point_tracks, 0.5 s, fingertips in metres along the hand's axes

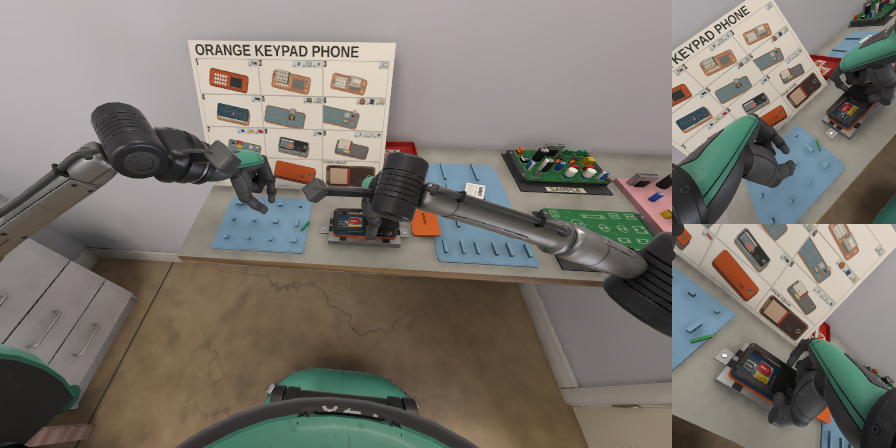R 69 -8 494, 3 60 80, 6 -80 60, 28, tips 17 18 107, 16 77 108, 6 45 63, -10 43 57, -22 42 51. L -131 -41 457, 19 64 75, -37 75 -54, 4, tips 15 -33 124, 16 -60 125, 6 -44 74, -10 -40 66, -21 -39 60. Base. Head 5 46. Camera 430, -1 -60 -80
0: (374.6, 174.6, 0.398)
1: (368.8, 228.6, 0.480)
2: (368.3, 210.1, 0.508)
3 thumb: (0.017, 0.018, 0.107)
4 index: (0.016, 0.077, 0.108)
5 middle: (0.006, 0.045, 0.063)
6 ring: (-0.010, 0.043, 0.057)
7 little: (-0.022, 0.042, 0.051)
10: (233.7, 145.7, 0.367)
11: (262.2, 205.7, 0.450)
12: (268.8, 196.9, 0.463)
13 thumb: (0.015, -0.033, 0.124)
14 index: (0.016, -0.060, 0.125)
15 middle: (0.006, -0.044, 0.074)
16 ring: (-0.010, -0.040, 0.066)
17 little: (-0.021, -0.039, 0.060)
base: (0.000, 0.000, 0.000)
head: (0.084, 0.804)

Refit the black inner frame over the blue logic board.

0: (377.1, 178.7, 0.403)
1: (368.7, 228.1, 0.490)
2: (368.3, 215.4, 0.510)
3 thumb: (0.017, 0.030, 0.104)
4 index: (0.018, 0.064, 0.104)
6 ring: (-0.010, 0.043, 0.056)
13 thumb: (0.015, -0.034, 0.124)
14 index: (0.015, -0.061, 0.125)
15 middle: (0.006, -0.044, 0.073)
16 ring: (-0.010, -0.041, 0.065)
